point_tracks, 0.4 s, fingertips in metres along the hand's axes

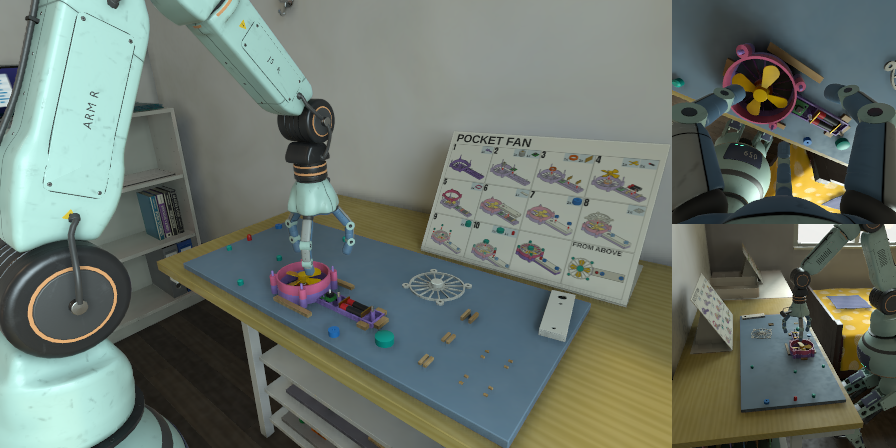R -36 57 789, 6 93 37, 74 21 -64, 98, tips 0 -56 147, 50 29 147, -50 29 147. Base. Camera 441, -6 -93 -37
0: (311.5, 193.1, 0.744)
1: (295.8, 244.9, 0.826)
2: (339.5, 260.6, 0.751)
3 thumb: (0.000, -0.056, 0.147)
4 index: (0.050, 0.029, 0.147)
5 middle: (-0.050, 0.029, 0.147)
base: (0.000, 0.000, 0.000)

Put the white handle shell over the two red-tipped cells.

0: (370.5, 197.7, 0.715)
1: (352.8, 253.0, 0.788)
2: (393.6, 265.6, 0.730)
3 thumb: (0.000, -0.047, 0.147)
4 index: (0.037, 0.022, 0.147)
5 middle: (-0.037, 0.022, 0.147)
